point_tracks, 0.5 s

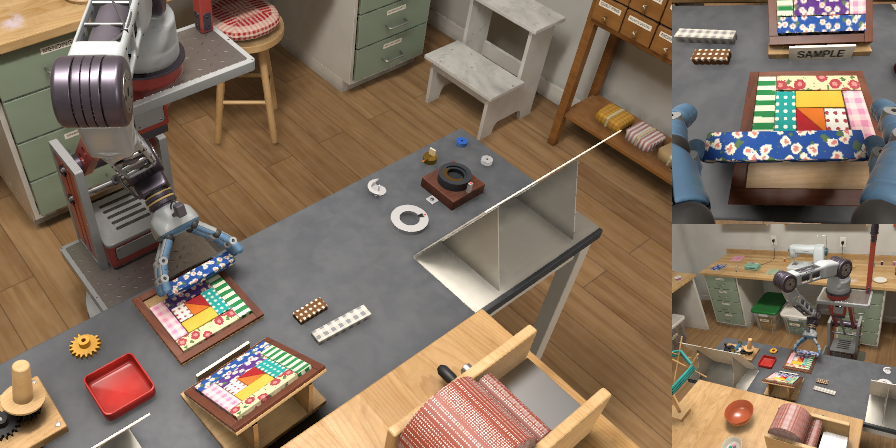R -271 95 1469, 49 87 2, -76 44 -48, 126, tips 18 -84 140, 18 84 140, -18 86 140, -18 -86 139. Base. Camera 1200, 5 -70 -72
0: (170.9, 218.5, 1.466)
1: (230.5, 253.4, 1.504)
2: (169.3, 287.7, 1.433)
3: (0.018, -0.084, 0.140)
4: (0.018, 0.084, 0.140)
5: (-0.018, 0.086, 0.140)
6: (-0.018, -0.086, 0.139)
base: (0.000, 0.000, 0.000)

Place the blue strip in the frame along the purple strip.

0: (151.3, 224.8, 1.471)
1: (211.0, 259.9, 1.508)
2: (148.3, 294.0, 1.439)
5: (-0.018, 0.078, 0.144)
6: (-0.018, -0.077, 0.144)
